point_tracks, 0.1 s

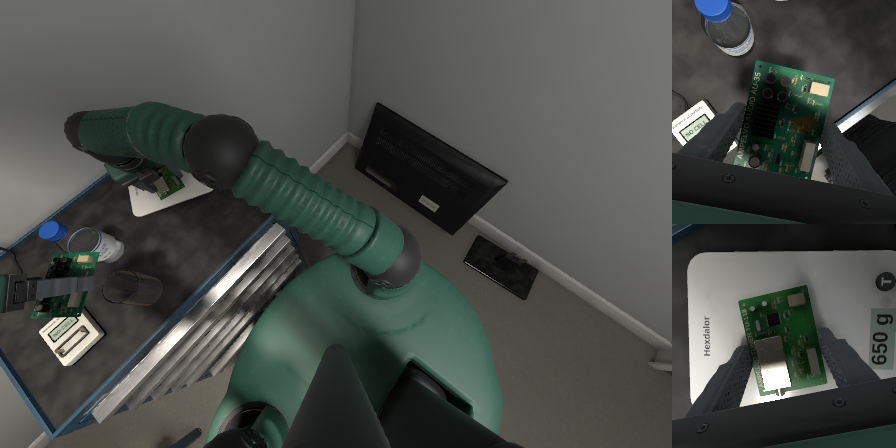R -467 -119 717, -16 15 98, 80 -56 22, 69. L -463 100 441, -1 11 99, 100 -3 2, 79. Base. Head -52 69. Camera 819, 0 -36 -93
0: (137.9, 162.6, 0.600)
1: (147.3, 187.9, 0.708)
2: (178.2, 170.7, 0.727)
10: (-43.9, 294.7, 0.322)
11: (87.8, 282.2, 0.442)
12: (27.2, 284.3, 0.440)
base: (0.000, 0.000, 0.000)
head: (-0.909, 1.200)

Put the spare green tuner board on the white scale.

0: (137.8, 162.2, 0.600)
1: (149.3, 186.7, 0.708)
2: (176.4, 171.6, 0.725)
10: (-43.8, 294.3, 0.322)
11: (84.3, 282.1, 0.442)
12: (30.7, 283.9, 0.441)
